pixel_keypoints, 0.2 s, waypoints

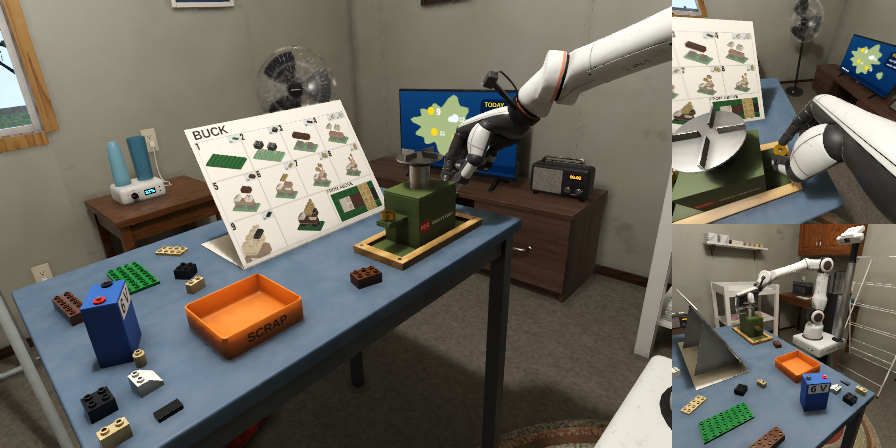R 250 -90 969, -41 87 28, -15 -37 92, 8, tips 22 45 176, 22 87 178, 9 62 96, -14 57 85, -30 57 77. Base. Camera 398, -9 -92 -37

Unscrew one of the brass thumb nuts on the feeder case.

R637360511615439505610435497t501513496i502486496m500500496r499501496l500501498 B500500500
